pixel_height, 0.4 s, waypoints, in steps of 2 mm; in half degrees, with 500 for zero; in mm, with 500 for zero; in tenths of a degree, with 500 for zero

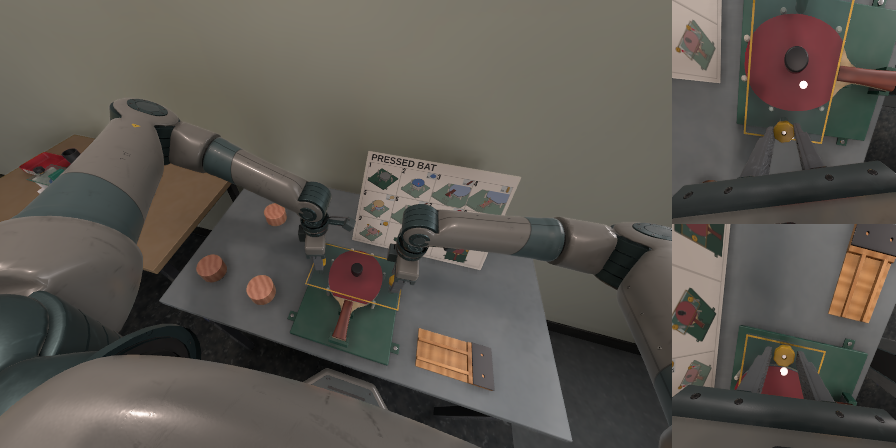R 172 654 302, 0 100 0, -22 0 -98, 45. L -51 656 369, 0 100 0, 0 0 -100, 35. Base. Camera 1564, 0 79 61, 100 0 0

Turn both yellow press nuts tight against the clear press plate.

R395279455500500500487 L319259455501499500510 B500500500
